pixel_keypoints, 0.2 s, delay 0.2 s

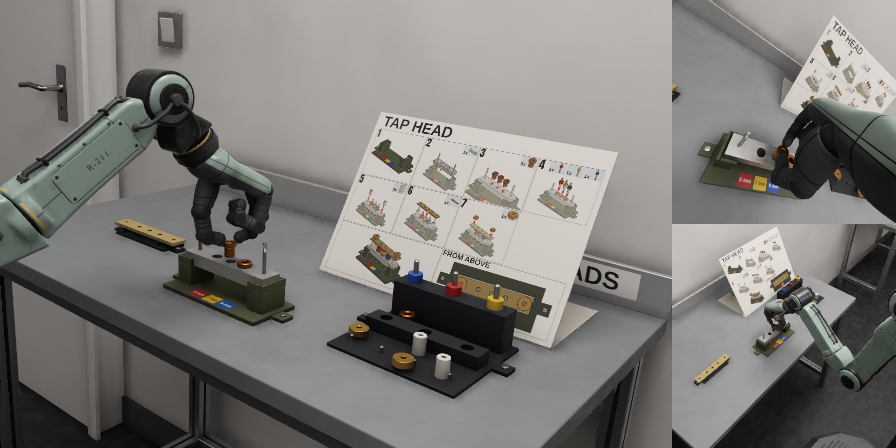R -158 32 1121, -7 95 29, 81 -12 58, 7, tips 22 37 129, 24 72 132, 8 54 76, -13 51 68. Camera 453, 6 -95 -29

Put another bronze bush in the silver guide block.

R399424503391540504402538501t501512495i502490495m500500500r500500500
